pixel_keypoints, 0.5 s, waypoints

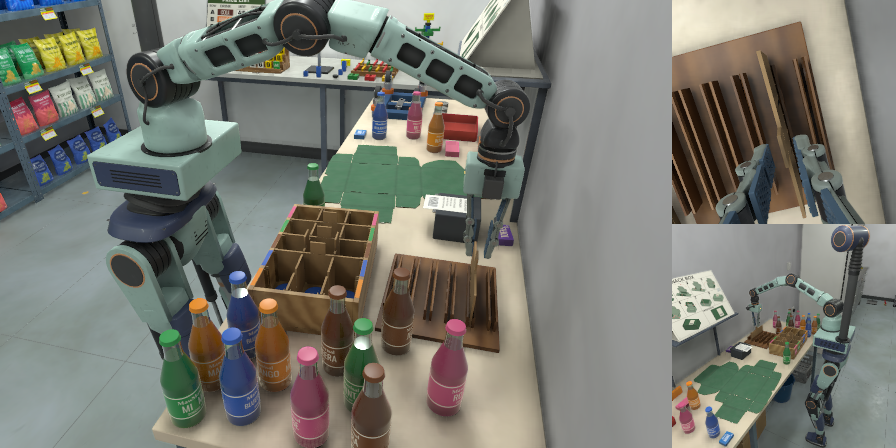R 281 42 924, 0 86 52, 97 12 -21, 22. Base. Camera 655, 0 -86 -52

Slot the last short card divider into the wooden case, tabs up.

R649464514635542510645544515
